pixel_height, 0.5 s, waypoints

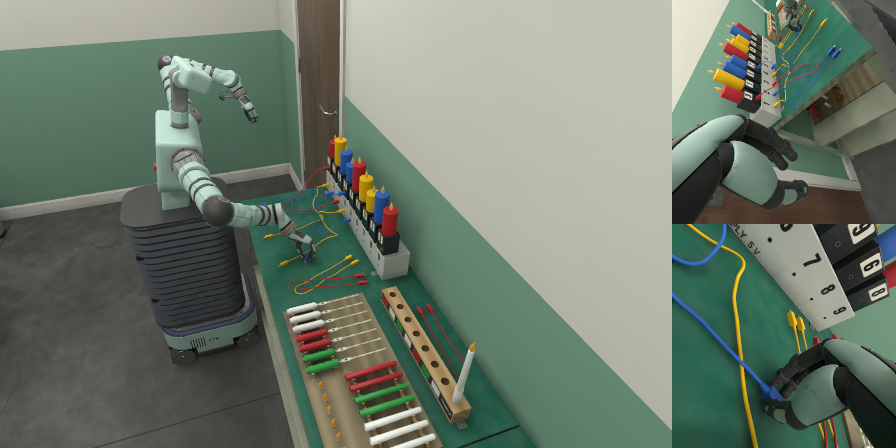R -109 1063 1209, 6 97 -21, 98 -10 -17, 8, tips 12 29 104, 20 48 105, 5 50 104. L -407 839 1950, 14 98 13, -69 0 72, 21, tips 13 -23 104, 20 -56 106, 5 -57 105. Base. Camera 1076, 0 60 80, 100 0 0

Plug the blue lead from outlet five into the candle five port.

R306246051500500500492t502516495i498492497m500493497 L251119238500500500501t500500500i500500500m500499500 B500500500
